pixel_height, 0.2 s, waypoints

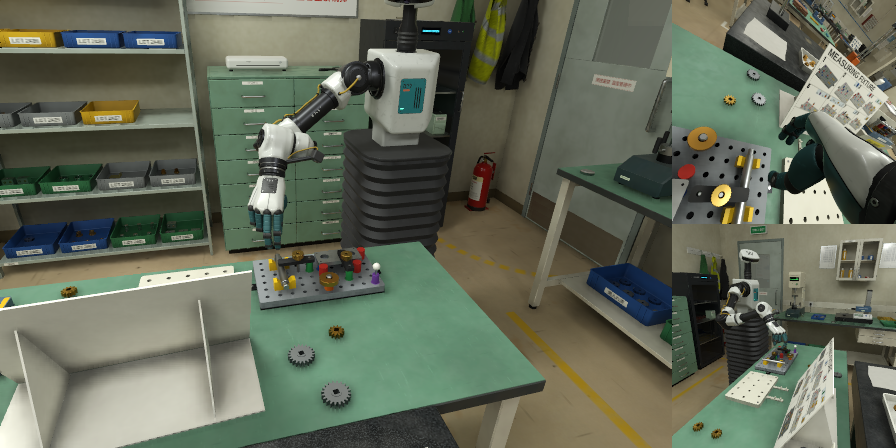R -125 462 850, 0 100 0, -6 0 -100, 50, tips 15 14 125, 24 79 125, 7 79 125, -10 41 66, -22 39 59. Base. Camera 624, 1 45 89, 100 -3 0

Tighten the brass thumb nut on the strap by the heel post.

done
